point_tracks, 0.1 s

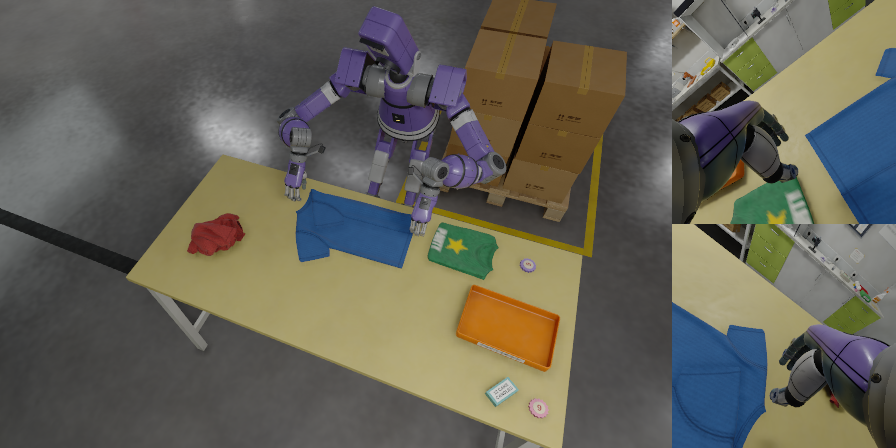R -135 -121 1669, 9 52 85, -37 81 -46, 40, tips 15 20 124, 21 74 125, 4 74 125, -12 75 122. L 291 2 1549, 9 53 85, 37 -80 46, 40, tips 15 -19 124, 21 -74 125, 4 -75 125, -12 -75 122. Base. Camera 1432, -5 -59 -80
0: (294.8, 172.0, 1.567)
1: (303.1, 185.5, 1.683)
2: (296.7, 197.5, 1.655)
3: (0.015, 0.020, 0.124)
4: (0.021, 0.074, 0.125)
5: (0.004, 0.074, 0.125)
6: (-0.012, 0.075, 0.122)
10: (419.1, 204.7, 1.448)
11: (418.9, 216.9, 1.563)
12: (414.1, 230.4, 1.536)
13: (0.015, -0.019, 0.124)
14: (0.021, -0.074, 0.125)
15: (0.004, -0.075, 0.125)
16: (-0.012, -0.075, 0.122)
base: (0.000, 0.000, 0.000)

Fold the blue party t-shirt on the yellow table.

0: (294.8, 174.2, 1.563)
1: (303.1, 187.6, 1.679)
2: (296.8, 199.7, 1.651)
3: (0.015, 0.019, 0.124)
10: (417.9, 206.0, 1.450)
11: (417.8, 218.4, 1.565)
12: (413.0, 231.8, 1.537)
